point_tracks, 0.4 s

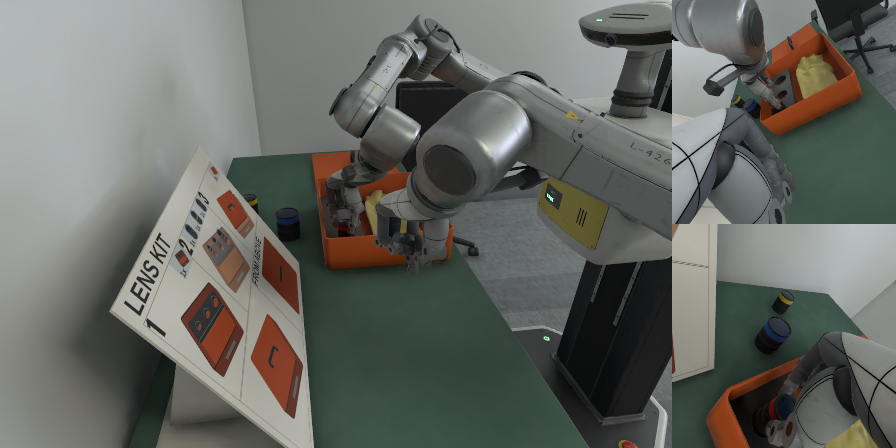R 17 1 820, 3 87 49, -60 -37 71, 14, tips 15 30 134, 17 73 135, 7 49 67, -11 47 60. L 104 59 557, 3 87 49, 35 45 -82, 0, tips 23 -48 87, 19 -51 134, 6 -47 81, -11 -44 72. Base. Camera 1300, -3 -87 -49
0: (342.2, 167.8, 0.762)
1: (348.8, 227.0, 0.808)
2: (338.3, 220.5, 0.833)
3: (0.015, 0.030, 0.134)
4: (0.017, 0.073, 0.135)
5: (0.007, 0.049, 0.067)
6: (-0.011, 0.047, 0.060)
10: (416.7, 185.6, 0.499)
11: (414.3, 269.9, 0.549)
12: (407.0, 262.0, 0.566)
13: (0.023, -0.048, 0.087)
14: (0.019, -0.051, 0.134)
15: (0.006, -0.047, 0.081)
16: (-0.011, -0.044, 0.072)
base: (0.000, 0.000, 0.000)

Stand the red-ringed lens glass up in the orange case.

0: (342.2, 171.6, 0.765)
1: (346.5, 228.8, 0.817)
2: (340.4, 225.0, 0.831)
3: (0.015, 0.044, 0.130)
4: (0.018, 0.060, 0.132)
5: (0.007, 0.048, 0.068)
10: (416.6, 185.8, 0.499)
11: (414.2, 270.0, 0.549)
12: (406.9, 262.2, 0.566)
13: (0.023, -0.048, 0.086)
14: (0.018, -0.051, 0.134)
16: (-0.011, -0.043, 0.072)
